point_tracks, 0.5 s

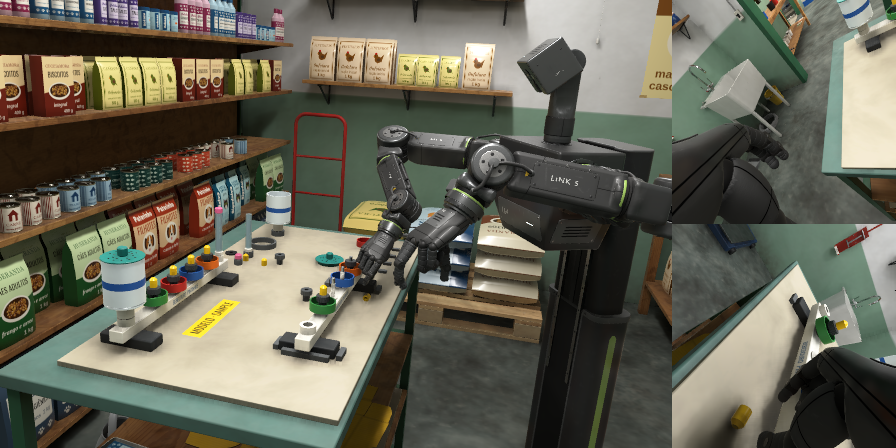R 82 135 1453, -37 85 38, -38 24 -89, 19, tips 13 17 104, 13 61 105, 5 36 62, -9 34 56, -18 33 50. L 139 86 933, -5 96 28, 91 -7 41, 69, tips 13 2 105, 20 -80 105, 5 -80 105, -8 -33 55, -18 -33 50. Base. Camera 598, 5 -96 -28
0: (387.2, 236.8, 1.407)
1: (370.5, 274.8, 1.470)
2: (365.2, 279.9, 1.435)
3: (0.013, 0.017, 0.104)
4: (0.013, 0.061, 0.105)
5: (0.005, 0.036, 0.062)
6: (-0.009, 0.034, 0.056)
7: (-0.018, 0.033, 0.050)
10: (429.3, 204.1, 0.900)
11: (445.1, 273.9, 0.952)
12: (397.8, 280.0, 0.915)
13: (0.013, 0.002, 0.105)
14: (0.020, -0.080, 0.105)
15: (0.005, -0.080, 0.105)
16: (-0.008, -0.033, 0.055)
17: (-0.018, -0.033, 0.050)
base: (0.000, 0.000, 0.000)

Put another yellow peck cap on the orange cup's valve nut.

0: (386.3, 245.4, 1.413)
1: (369.7, 282.9, 1.476)
2: (364.4, 288.2, 1.441)
3: (0.013, 0.016, 0.104)
4: (0.013, 0.062, 0.105)
5: (0.005, 0.036, 0.063)
10: (429.3, 204.2, 0.900)
11: (445.0, 274.0, 0.952)
12: (397.8, 280.0, 0.915)
13: (0.013, 0.001, 0.105)
16: (-0.008, -0.034, 0.055)
